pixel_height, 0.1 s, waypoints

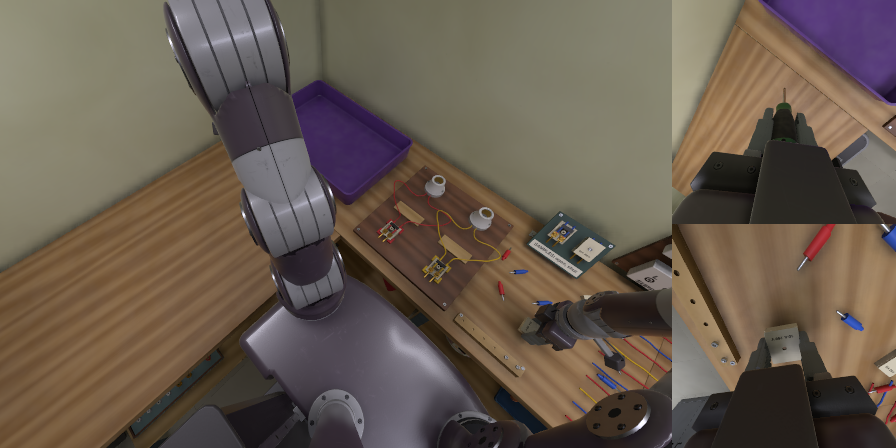R 491 727 95, 1 100 0, 71 -1 71, 41. L -222 482 533, -13 96 26, 92 21 -33, 31. Base. Camera 749, 0 88 48, 100 0 0

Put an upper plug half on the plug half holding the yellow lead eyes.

R519313056500462501493 L245127267500500500490 B500500500
